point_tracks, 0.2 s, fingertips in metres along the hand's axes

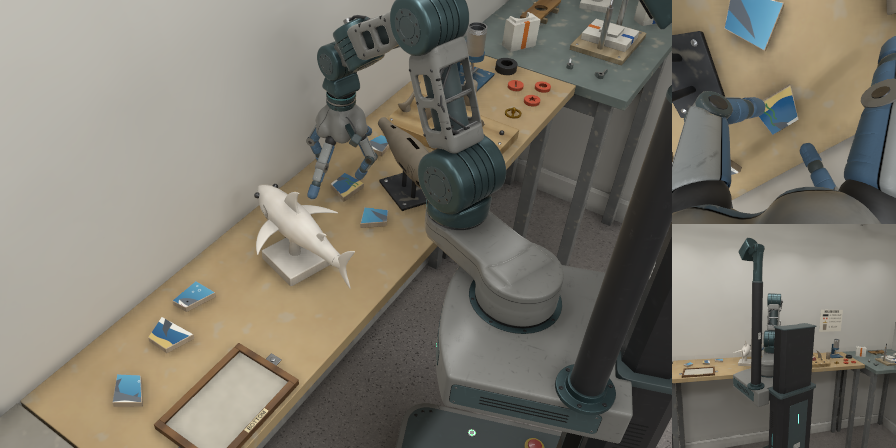R 12 -124 1614, 1 74 67, -88 -32 36, 67, tips 0 -43 157, 124 0 138, 0 43 158, -124 0 138. Base. Camera 1058, -1 -74 -67
0: (340.2, 118.8, 1.534)
1: (358.5, 171.3, 1.599)
2: (322.6, 159.6, 1.630)
3 thumb: (0.000, -0.043, 0.157)
4 index: (0.124, 0.000, 0.138)
5 middle: (0.000, 0.043, 0.158)
6 ring: (-0.124, 0.000, 0.138)
base: (0.000, 0.000, 0.000)

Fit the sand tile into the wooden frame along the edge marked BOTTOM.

0: (341.9, 122.8, 1.540)
1: (362.5, 175.7, 1.603)
2: (322.0, 162.5, 1.638)
3 thumb: (0.000, -0.049, 0.157)
5 middle: (0.000, 0.049, 0.158)
